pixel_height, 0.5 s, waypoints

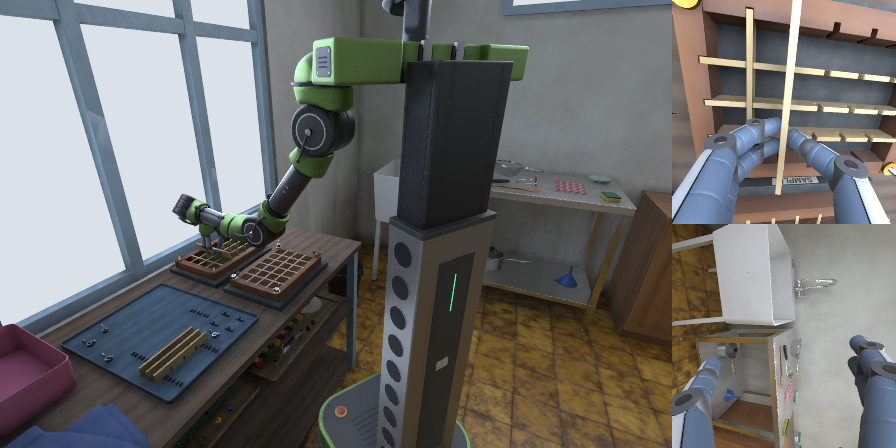R 510 415 1559, 29 28 92, 8 -96 26, 126, tips 0 -75 146, 12 74 147, -12 74 147. L -477 635 1200, 5 99 11, 46 -12 88, 1, tips 0 10 145, 12 -9 146, -12 -9 146. Base. Camera 721, 0 40 92, 100 1 0

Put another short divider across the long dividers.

R445169306i500500500m500500500 L216249083501501500499t500491496i500509496m500508497 B500500500
